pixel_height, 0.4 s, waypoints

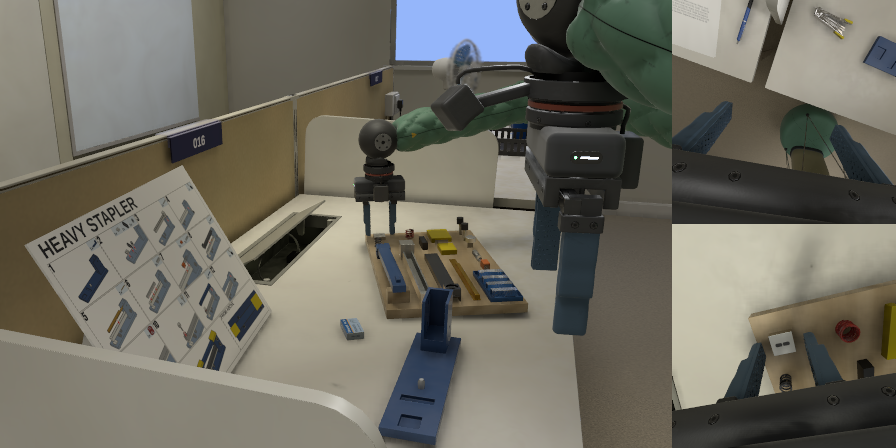R 99 458 1424, 3 100 0, 100 -3 4, 44. L 165 189 456, 0 100 0, 16 0 99, 110. Camera 500, 0 30 95, 100 0 0

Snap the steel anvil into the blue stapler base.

R379230038500500500500 L555281310500500500500
